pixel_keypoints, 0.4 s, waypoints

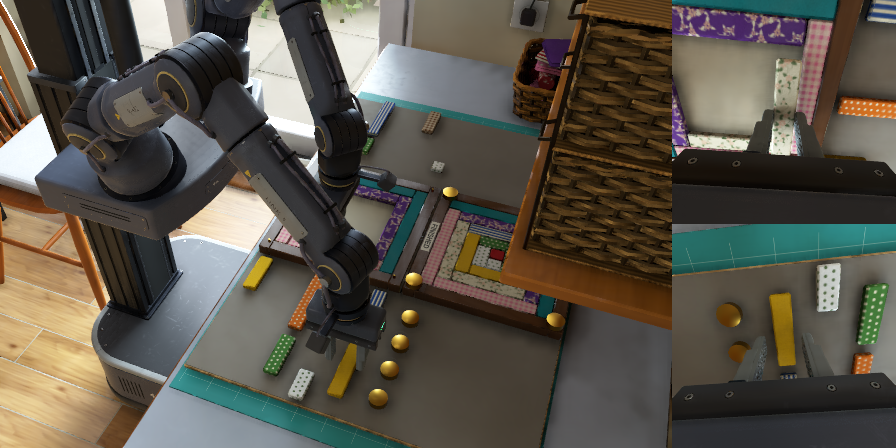R 16 208 1096, 1 71 71, -93 -26 27, 40. L -2 7 1286, -4 69 72, -37 66 -66, 24. Camera 1716, -1 -71 -70

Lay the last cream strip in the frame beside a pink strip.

R508639516526716515491698514 L506443506502519512506509499
